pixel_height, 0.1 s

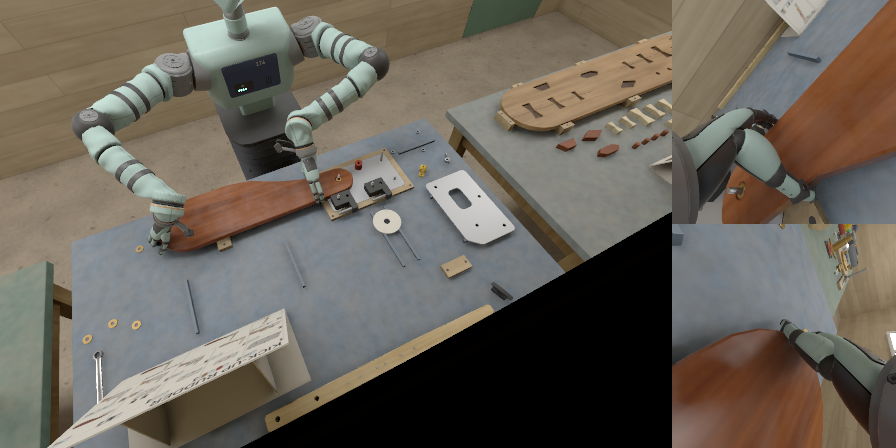R -521 834 469, 4 94 33, -90 18 -40, 0, tips 54 79 66, 20 67 88, 4 71 93. L -97 813 630, 0 100 0, -40 0 92, 81, tips 12 10 102, 17 -97 99, 3 -97 99. Base. Camera 845, -2 85 52, 100 3 0

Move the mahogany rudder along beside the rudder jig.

R174236007500500501500t502499502i500499498m500499500 L311188030500499500499t504476503i500515505m500507501 B500500500
